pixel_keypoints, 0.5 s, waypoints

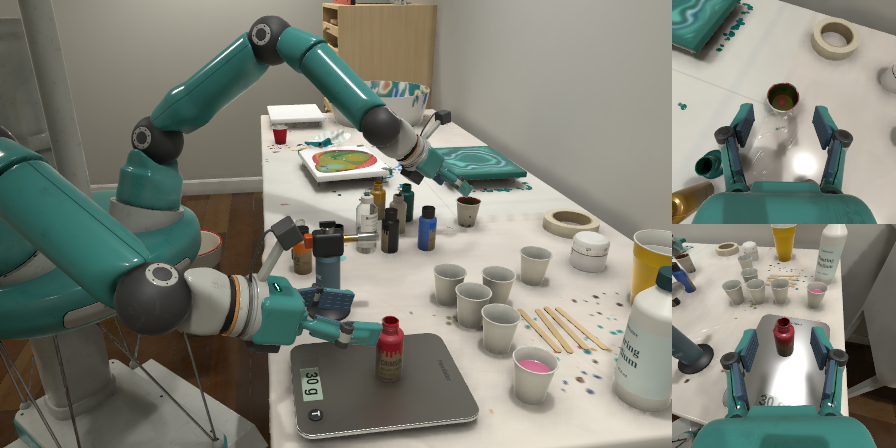R 24 110 618, 87 16 47, 39 37 -84, 64. L 247 -84 1093, 70 41 58, 47 36 -81, 71. Camera 473, -1 -91 -41

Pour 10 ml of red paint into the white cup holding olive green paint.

R407587464492579470521632467 L575375479625428480597410481
